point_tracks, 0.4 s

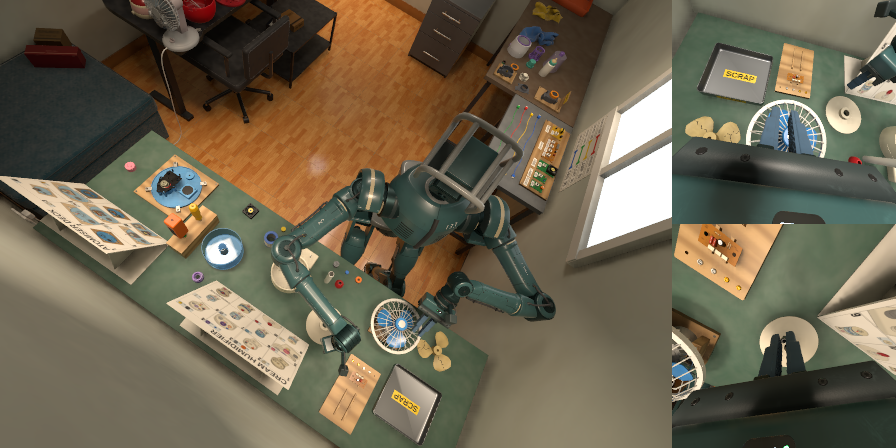R -6 402 1098, -18 39 90, -95 18 -27, 8. L 268 345 1058, -51 78 35, -82 -57 6, 13. Base. Camera 1273, 18 -38 -91
0: (340.2, 339.6, 0.990)
1: (337.3, 341.0, 1.102)
2: (329.4, 343.3, 1.095)
10: (440.6, 303.6, 1.015)
11: (413.2, 326.3, 1.059)
12: (421.8, 332.3, 1.057)
base: (0.000, 0.000, 0.000)

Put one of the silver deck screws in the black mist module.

0: (327.4, 330.9, 0.988)
1: (325.4, 333.1, 1.100)
2: (318.1, 335.1, 1.093)
10: (440.6, 303.6, 1.015)
11: (413.2, 326.4, 1.059)
12: (421.8, 332.3, 1.057)
